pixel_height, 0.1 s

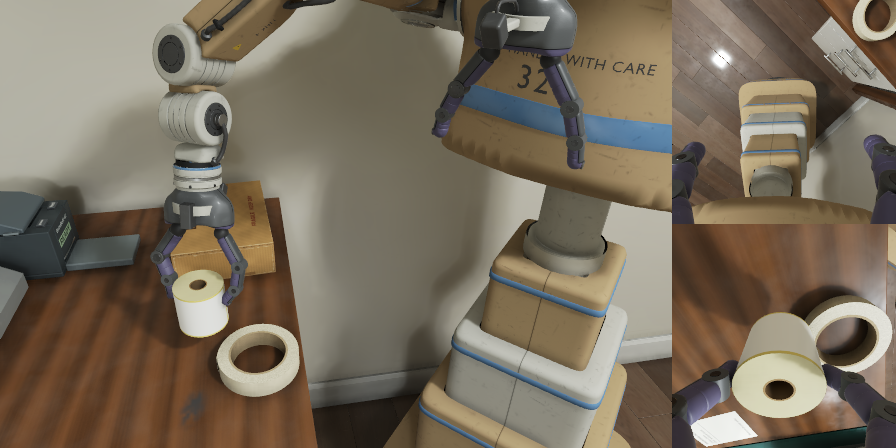R -186 448 544, -5 96 -26, 98 0 -18, 61, tips 0 -42 146, 0 35 146. L 180 214 514, 0 100 0, -81 0 58, 126, tips 0 75 146, 0 -74 147. Camera 552, 0 53 85, 100 1 0

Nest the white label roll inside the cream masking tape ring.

R231300104500491500485t500519497i500474494 L504138337500500500500
